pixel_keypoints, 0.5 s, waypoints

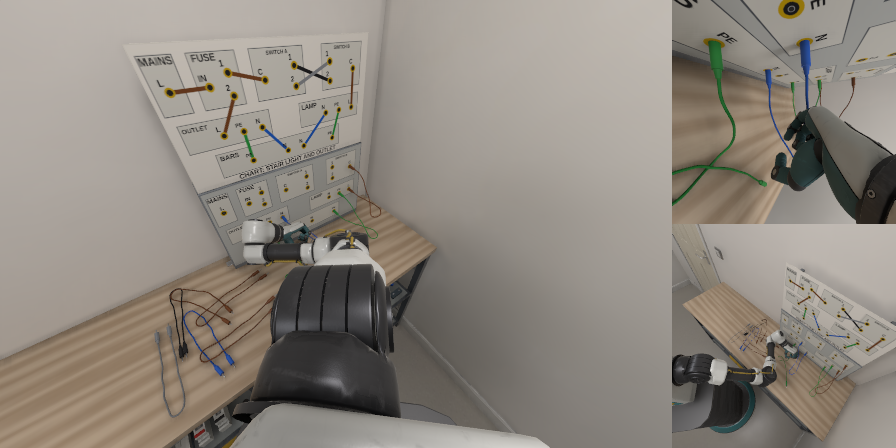R -112 81 849, 60 65 47, 27 -71 65, 11, tips 18 28 107, 18 65 108, 6 43 74, -10 40 67, -22 39 59. Base. Head -84 43. Camera 750, 0 -73 -68

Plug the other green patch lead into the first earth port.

R453507536479537488480530511t500500500i500500499m500500500r500500500l501500500 B500500500 E501500
